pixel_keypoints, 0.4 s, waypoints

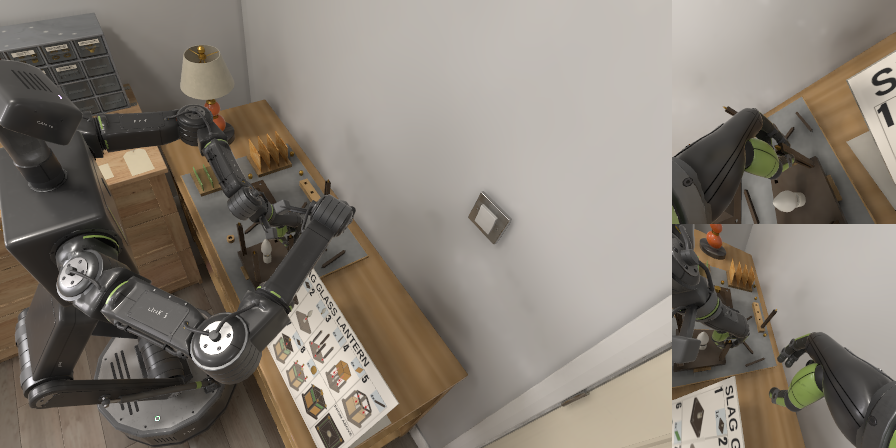R -21 21 987, -9 61 79, 18 -77 61, 41, tips 15 19 124, 24 75 126, 6 75 125, -10 41 65, -22 39 59. L -129 48 1171, -2 67 75, -84 39 -37, 1, tips 15 -35 124, 16 -57 126, 7 -43 65, -9 -40 58, -21 -38 54. Base. Camera 1130, 8 -62 -78

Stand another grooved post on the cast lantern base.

R494463499488528497493495502t500500500i500501500r500500500l501500499 L451484506452528507456524504t505474489i504526488m500500500r500500500l501500500 B500500500
